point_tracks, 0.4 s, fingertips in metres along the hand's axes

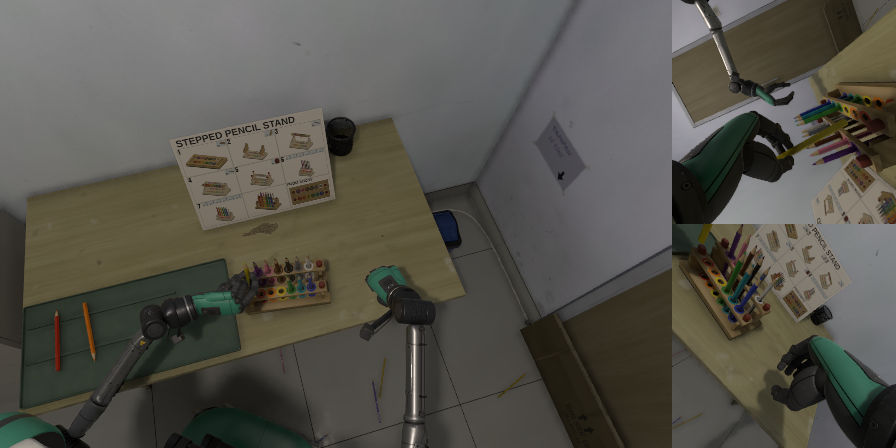R 108 172 1071, 9 38 92, -50 -78 37, 24, tips 15 27 124, 21 66 125, 4 66 126, -13 67 122, -28 69 110. L -210 126 1023, 42 -65 63, -91 -36 23, 6, tips 15 -36 124, 24 -57 125, 6 -57 125, -10 -43 56, -22 -41 51. Base. Camera 1937, 1 -44 -90
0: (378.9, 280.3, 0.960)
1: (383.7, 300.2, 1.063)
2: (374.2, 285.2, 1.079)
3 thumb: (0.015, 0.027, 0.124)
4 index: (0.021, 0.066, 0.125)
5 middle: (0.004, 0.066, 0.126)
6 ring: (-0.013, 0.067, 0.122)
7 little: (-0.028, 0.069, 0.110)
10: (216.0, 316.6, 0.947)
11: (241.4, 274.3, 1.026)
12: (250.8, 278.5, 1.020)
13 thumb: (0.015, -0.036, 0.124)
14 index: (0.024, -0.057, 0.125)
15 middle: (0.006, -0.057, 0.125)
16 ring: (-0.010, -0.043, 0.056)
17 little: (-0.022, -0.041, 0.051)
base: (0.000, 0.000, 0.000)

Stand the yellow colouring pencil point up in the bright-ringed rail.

0: (378.9, 280.2, 0.960)
1: (383.7, 300.2, 1.063)
2: (374.1, 285.1, 1.079)
3 thumb: (0.016, 0.027, 0.124)
6 ring: (-0.012, 0.066, 0.122)
10: (245.5, 319.2, 0.989)
11: (269.9, 274.7, 1.047)
12: (277.1, 278.5, 1.044)
13 thumb: (0.016, -0.043, 0.122)
14 index: (0.023, -0.053, 0.124)
15 middle: (0.006, -0.053, 0.123)
16 ring: (-0.011, -0.043, 0.056)
17 little: (-0.021, -0.041, 0.052)
